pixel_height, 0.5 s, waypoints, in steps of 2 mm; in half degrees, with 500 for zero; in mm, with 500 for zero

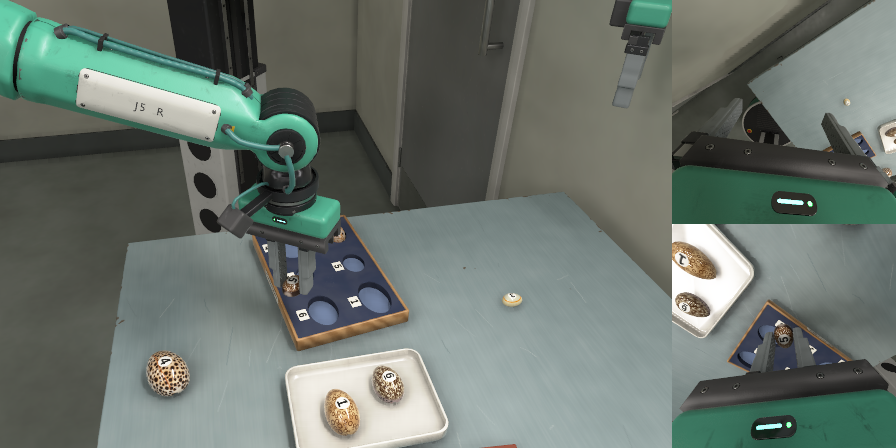R -55 475 553, 0 100 0, -92 -1 39, 25. L 413 303 776, 0 100 0, -50 0 -87, 110. Camera 1412, 0 58 82, 100 0 0

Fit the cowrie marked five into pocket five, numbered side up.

R344239463500432499493 L628082554500500500500
